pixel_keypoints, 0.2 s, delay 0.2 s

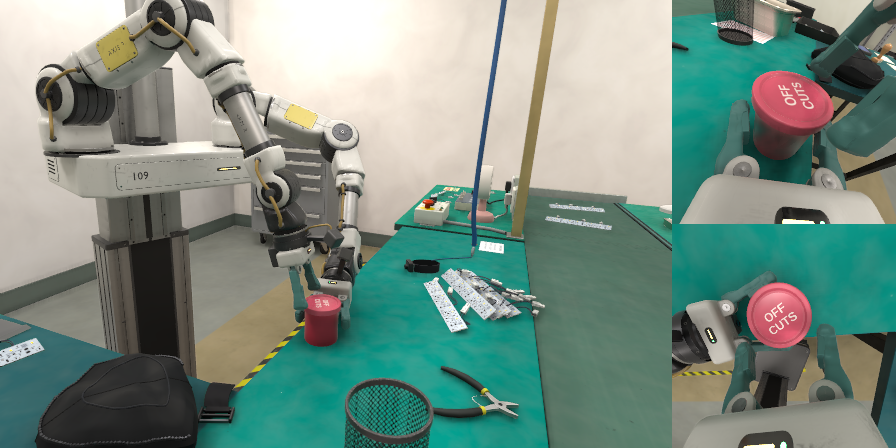R -52 124 745, 24 95 20, -22 25 -94, 69. L -24 173 758, -23 46 -86, -97 -9 21, 72. Camera 403, 4 -96 -26

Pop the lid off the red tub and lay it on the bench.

R453507500477587500463617500 L501582500467634498505642503
